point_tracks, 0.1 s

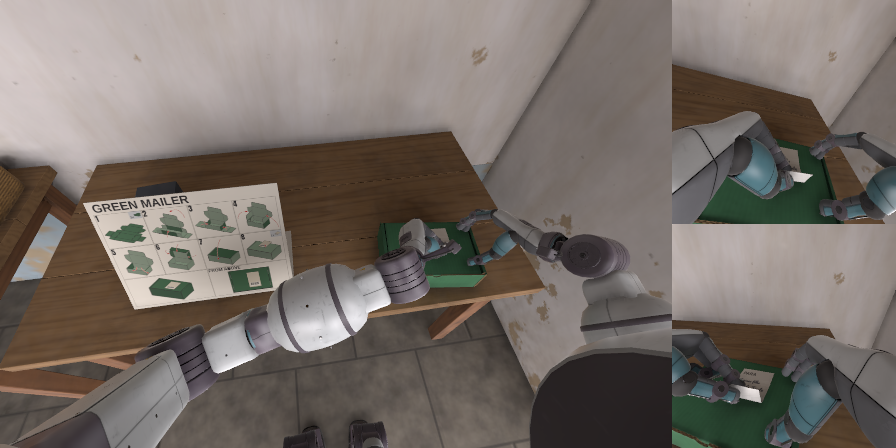R 352 49 744, -53 42 74, -1 -87 49, 80, tips 22 8 154, 29 108 155, 6 109 154. L 263 56 724, 73 27 63, 28 72 -64, 0, tips 21 -45 154, 26 -62 154, 9 -56 79. Base. Camera 743, 0 -57 -82
0: (513.6, 222.3, 0.655)
1: (473.1, 259.2, 0.719)
2: (463.8, 224.8, 0.768)
3: (0.022, 0.008, 0.154)
4: (0.029, 0.108, 0.155)
5: (0.006, 0.109, 0.154)
10: (411.3, 233.4, 0.649)
11: (439.4, 248.0, 0.718)
12: (435.4, 242.0, 0.731)
13: (0.021, -0.045, 0.154)
14: (0.026, -0.062, 0.154)
15: (0.009, -0.056, 0.079)
base: (0.000, 0.000, 0.000)

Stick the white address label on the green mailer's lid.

0: (512.3, 223.2, 0.660)
1: (472.2, 260.1, 0.723)
2: (463.0, 225.9, 0.773)
3: (0.021, 0.008, 0.154)
5: (0.005, 0.109, 0.155)
10: (410.0, 231.4, 0.653)
11: (438.1, 246.4, 0.721)
12: (434.1, 240.6, 0.734)
13: (0.021, -0.039, 0.153)
14: (0.024, -0.074, 0.155)
15: (0.009, -0.056, 0.082)
base: (0.000, 0.000, 0.001)
